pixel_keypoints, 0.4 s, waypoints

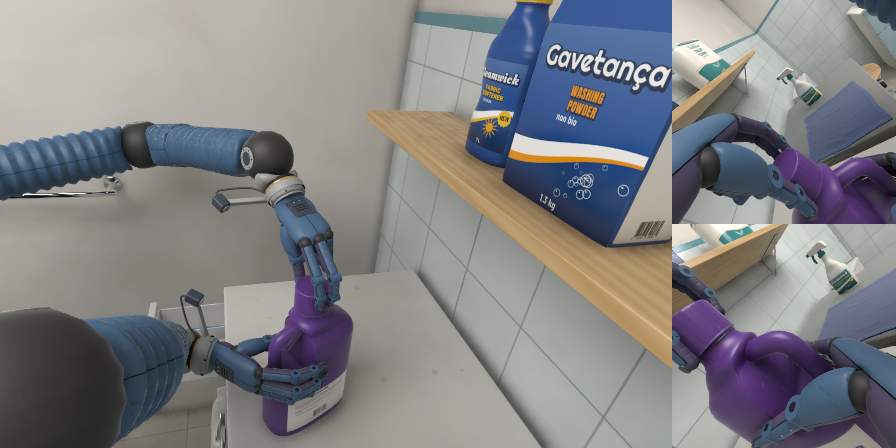R -59 209 703, 85 -18 49, 51 51 -70, 83, tips 9 7 147, 24 103 142, 6 106 142, -10 109 137. L -41 109 640, 14 95 28, -55 -16 82, 55, tips 14 -10 146, 23 -79 143, 5 -79 144, -10 -36 57. Camera 675, 8 -87 -48

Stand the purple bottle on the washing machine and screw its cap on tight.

R400711501455650494478704509t506553495i497460496m500476498r500489501 L478492522477592501474612506t504450496i497533490m500530489r500501500
